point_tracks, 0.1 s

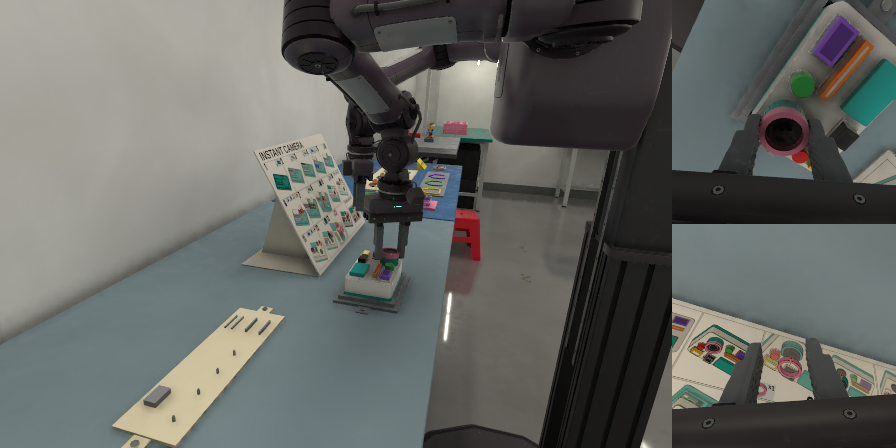R 58 -51 1081, -3 95 30, 10 31 -95, 36. L 112 59 868, -3 95 32, -98 4 -22, 38. Base. Camera 391, 3 -95 -31
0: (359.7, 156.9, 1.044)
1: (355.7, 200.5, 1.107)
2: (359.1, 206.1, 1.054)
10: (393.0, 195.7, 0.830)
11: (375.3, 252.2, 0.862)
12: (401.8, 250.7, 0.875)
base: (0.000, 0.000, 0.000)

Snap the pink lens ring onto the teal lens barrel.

0: (359.6, 156.9, 1.044)
1: (355.6, 200.4, 1.107)
2: (359.0, 206.1, 1.054)
10: (393.5, 195.6, 0.829)
11: (378.2, 252.2, 0.862)
12: (400.2, 250.8, 0.872)
